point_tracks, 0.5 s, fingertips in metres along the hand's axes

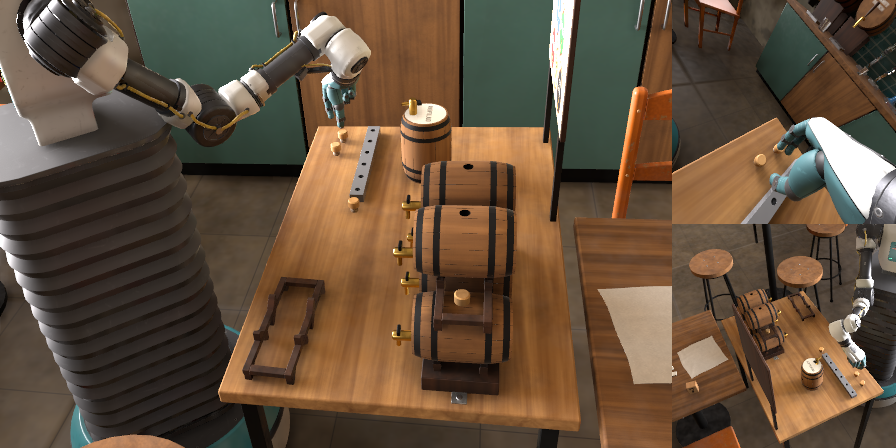R 3 -243 1661, 10 80 60, -26 -56 79, 36, tips 14 21 124, 23 72 126, 6 72 125, -10 40 66, -21 39 60. Base. Camera 918, -10 -79 -60
0: (330.9, 67.8, 1.589)
1: (339.5, 121.9, 1.639)
2: (333.0, 111.0, 1.683)
3 thumb: (0.014, 0.021, 0.124)
4 index: (0.023, 0.072, 0.126)
5 middle: (0.006, 0.072, 0.125)
6 ring: (-0.010, 0.040, 0.066)
7 little: (-0.021, 0.039, 0.060)
base: (0.000, 0.000, 0.000)

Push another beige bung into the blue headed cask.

0: (328.4, 77.0, 1.613)
1: (339.9, 129.0, 1.665)
2: (327.4, 119.9, 1.705)
3 thumb: (0.015, 0.021, 0.124)
5 middle: (0.006, 0.073, 0.125)
